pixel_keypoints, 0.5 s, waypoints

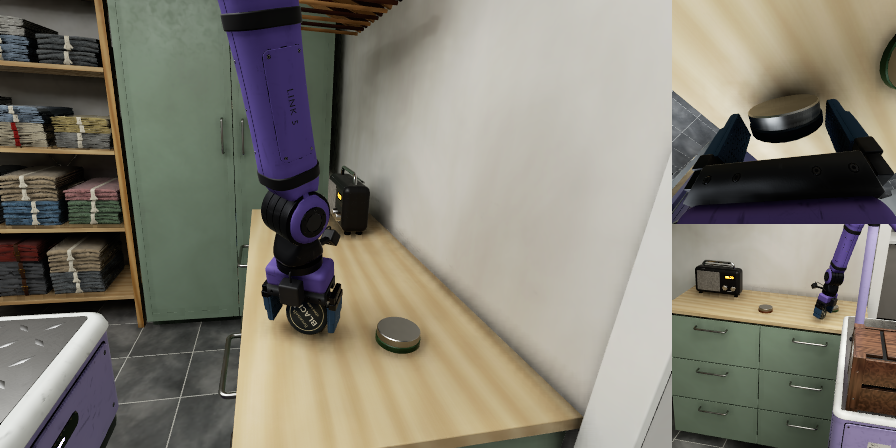R -53 148 586, 1 87 49, 96 13 -26, 94. Camera 360, 5 -95 -30

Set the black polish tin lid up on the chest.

R457557465435624496500645496
